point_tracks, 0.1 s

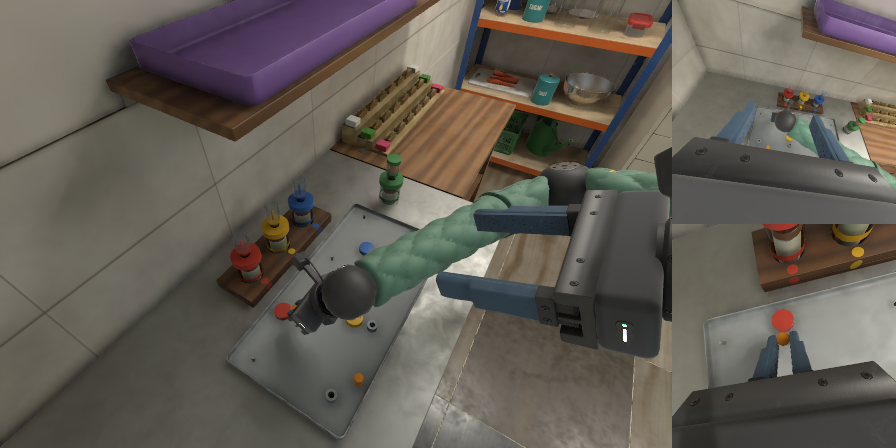R -81 180 746, -49 33 81, 53 -62 58, 17. L 118 23 305, -72 -4 69, 57 -61 55, 75. Base. Camera 725, -1 -69 -73
0: (322.7, 299.6, 0.649)
1: (290.9, 315.4, 0.735)
2: (301.4, 302.0, 0.757)
10: (662.1, 267.1, 0.221)
11: (490.3, 216.4, 0.331)
12: (450.7, 289.0, 0.278)
base: (0.000, 0.000, 0.000)

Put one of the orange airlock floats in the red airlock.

0: (310.2, 277.6, 0.635)
1: (279.7, 296.0, 0.721)
2: (290.1, 283.7, 0.741)
10: (662.0, 267.2, 0.221)
11: (490.1, 216.5, 0.331)
12: (450.4, 289.1, 0.278)
